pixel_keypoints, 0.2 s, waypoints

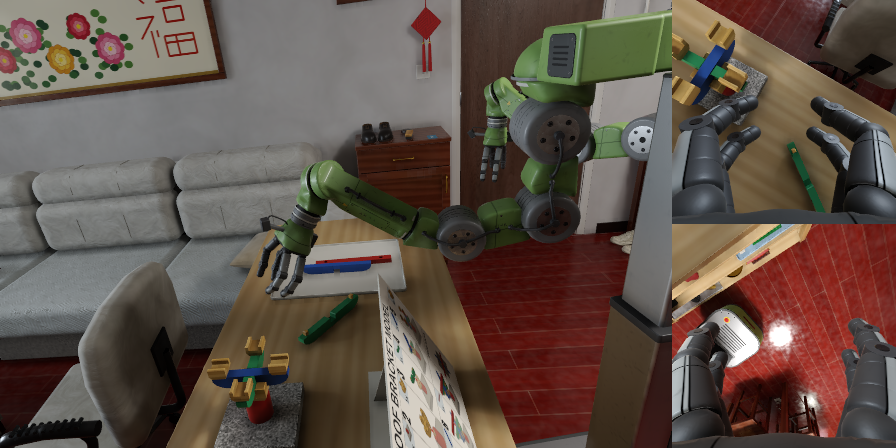R 528 -177 1384, 8 91 41, 50 -39 78, 126, tips 18 -74 147, 18 74 147, -18 74 147, -18 -74 147. L -140 127 915, -45 87 20, -42 -41 81, 53, tips 18 34 147, 18 -34 146, -18 -34 146, -18 34 147. Base. Camera 705, -12 -91 -40

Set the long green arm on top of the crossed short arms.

R658367500651430500659411500t500500500i500500500m500500500r500500500 L475526558448582547459603560t500500500i500500500m500500500r500500500 B500500500
